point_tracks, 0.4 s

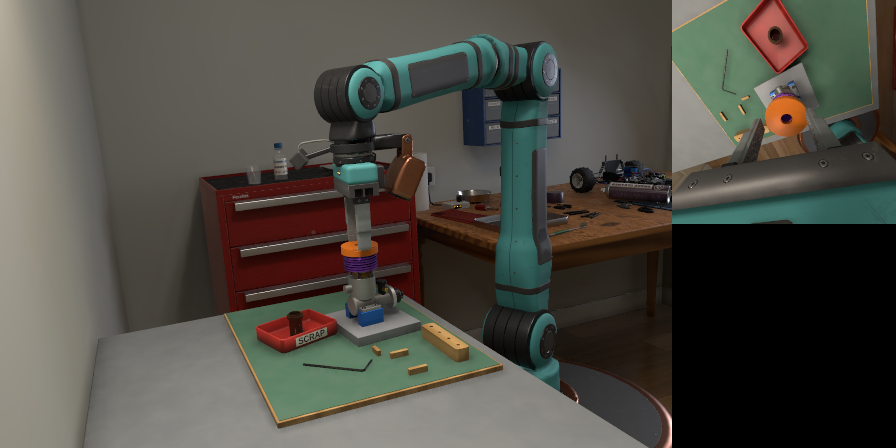R 37 22 907, 8 98 20, -20 -18 96, 58. Camera 372, -8 -98 -20
0: (352.5, 161.9, 0.883)
1: (364.0, 241.8, 0.869)
2: (352.4, 231.9, 0.945)

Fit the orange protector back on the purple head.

0: (349.2, 120.6, 0.874)
1: (362.9, 201.9, 0.848)
2: (347.7, 192.9, 0.948)
